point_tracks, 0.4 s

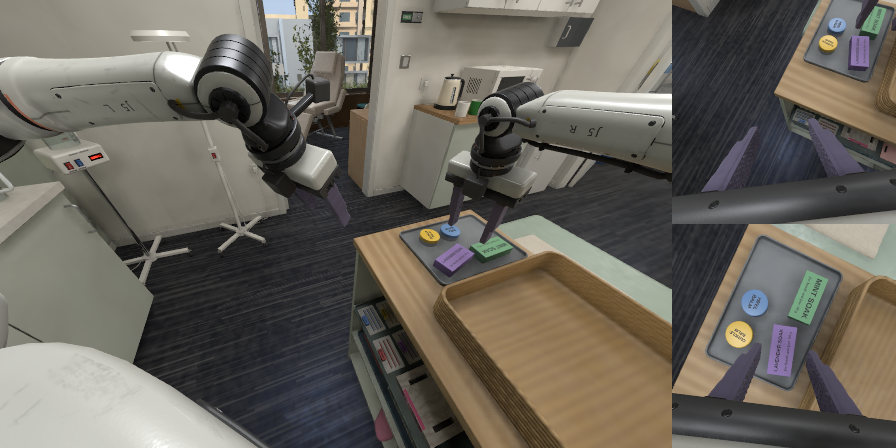R 303 9 510, 20 67 72, 59 50 -63, 65. L -17 -26 437, 30 42 85, 79 39 -47, 70. Base. Head 26 39. Camera 449, 0 -78 -63
0: (482.0, 185.3, 0.424)
1: (450.9, 217.7, 0.537)
2: (486.9, 236.9, 0.483)
10: (299.0, 171.9, 0.335)
11: (344.8, 218.6, 0.416)
12: (309.1, 202.0, 0.458)
base: (0.000, 0.000, 0.000)
head: (0.449, 0.680)

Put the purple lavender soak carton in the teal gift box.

0: (472.5, 205.1, 0.454)
1: (445.2, 231.2, 0.567)
2: (478.2, 250.9, 0.514)
10: (298.5, 171.8, 0.335)
11: (344.5, 218.7, 0.415)
12: (309.0, 201.9, 0.458)
head: (0.447, 0.679)
